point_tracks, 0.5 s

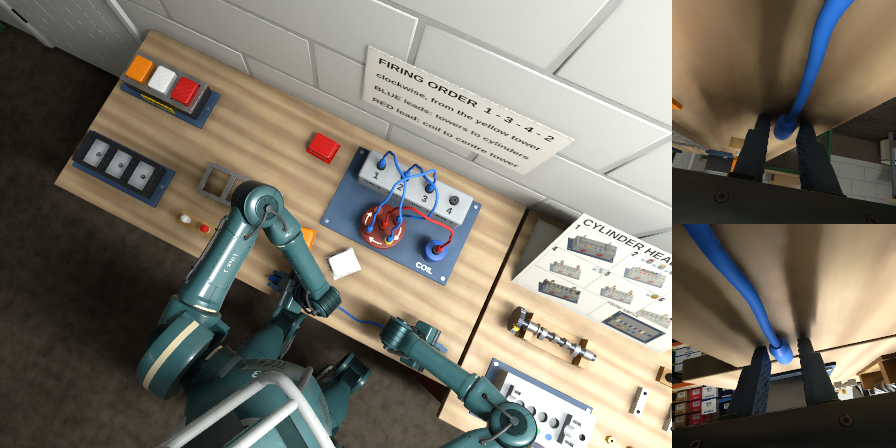R 268 342 1177, 63 43 64, 46 -88 14, 26. L -162 149 1213, -65 -15 74, -40 90 -17, 24. Base. Camera 1236, -1 -17 -99
0: (414.3, 342.3, 1.100)
1: (434.4, 362.5, 1.174)
2: (441.8, 346.4, 1.181)
10: (301.4, 290.2, 1.124)
11: (271.1, 286.3, 1.209)
12: (278.1, 271.0, 1.217)
base: (0.000, 0.000, 0.000)

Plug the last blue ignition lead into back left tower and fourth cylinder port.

0: (414.2, 342.3, 1.101)
1: (436.4, 357.9, 1.177)
2: (439.7, 350.9, 1.180)
10: (301.5, 290.2, 1.125)
11: (273.1, 282.1, 1.212)
12: (276.3, 275.1, 1.216)
